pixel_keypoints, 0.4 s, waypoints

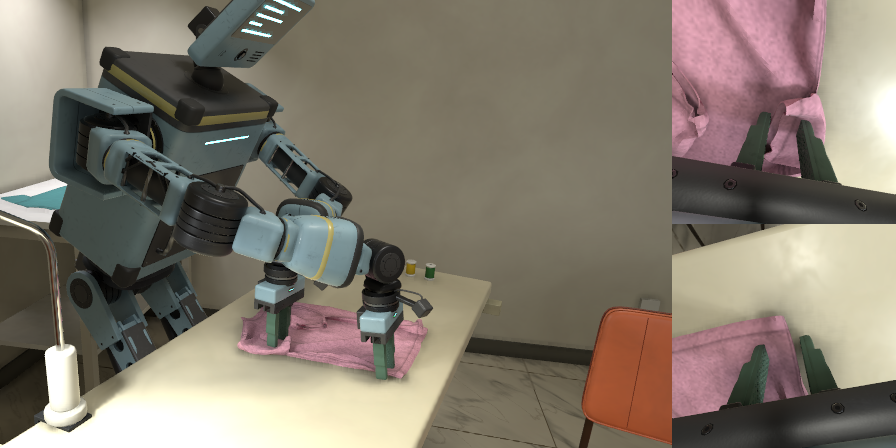R 92 267 1028, 7 97 23, -39 24 -89, 34. L -117 226 1103, -8 97 23, -46 17 -87, 29. Base. Camera 1303, 5 -96 -27

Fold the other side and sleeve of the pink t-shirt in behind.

R544622500552702500543722500 L445583500435674500448661500
